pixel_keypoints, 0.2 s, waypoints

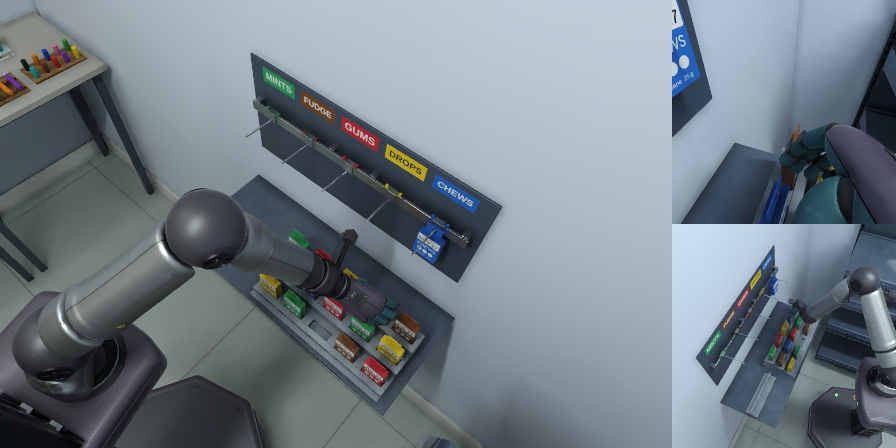R 99 165 1064, 31 13 94, 77 55 -33, 67, tips 15 6 125, 21 88 126, 4 88 126, -12 89 121, -28 90 109. Base. Camera 1144, 4 -56 -83

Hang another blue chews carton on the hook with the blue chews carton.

R529609508t500500500i500500500m500501500r500501501l500500500
